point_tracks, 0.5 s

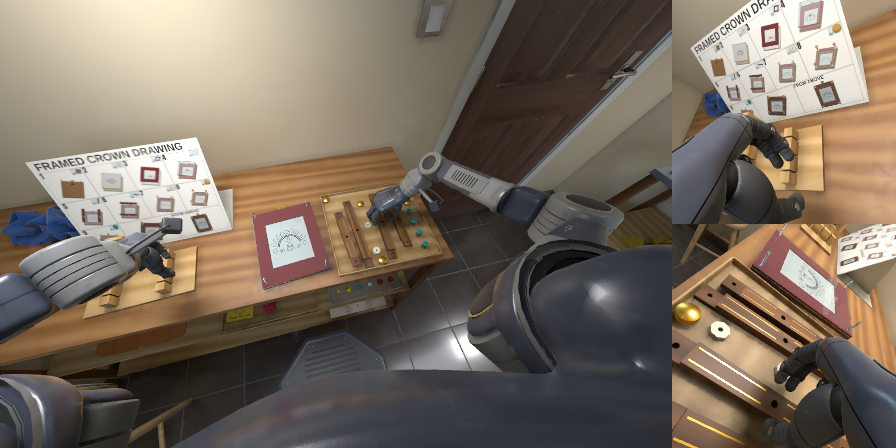R 159 -15 763, -1 54 84, -98 14 -10, 38, tips 15 20 125, 24 73 125, 6 73 126, -10 40 66, -21 40 59. L -378 90 496, 0 54 84, 68 62 -39, 35, tips 15 -22 124, 24 -71 125, 7 -72 125, -10 -40 66, -21 -39 60. Base. Head -13 57. Camera 1467, 0 -54 -84
0: (389.3, 196.3, 0.662)
1: (389.9, 217.6, 0.766)
2: (373.6, 219.9, 0.760)
3: (0.015, 0.020, 0.125)
4: (0.024, 0.073, 0.125)
5: (0.006, 0.073, 0.126)
6: (-0.010, 0.040, 0.066)
7: (-0.021, 0.040, 0.059)
10: (120.7, 237.3, 0.395)
11: (169.1, 272.4, 0.485)
12: (159.7, 255.4, 0.507)
13: (0.015, -0.022, 0.124)
14: (0.024, -0.071, 0.125)
15: (0.007, -0.072, 0.125)
16: (-0.010, -0.040, 0.066)
17: (-0.021, -0.039, 0.060)
base: (0.000, 0.000, 0.000)
head: (-0.227, 1.000)

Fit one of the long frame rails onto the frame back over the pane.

0: (388.6, 199.1, 0.673)
1: (389.1, 219.6, 0.777)
2: (373.4, 221.9, 0.772)
3: (0.015, 0.023, 0.125)
4: (0.024, 0.072, 0.125)
5: (0.006, 0.070, 0.125)
7: (-0.021, 0.040, 0.060)
10: (120.5, 237.4, 0.395)
11: (169.0, 272.5, 0.485)
12: (159.6, 255.4, 0.506)
17: (-0.021, -0.040, 0.059)
head: (-0.225, 0.999)
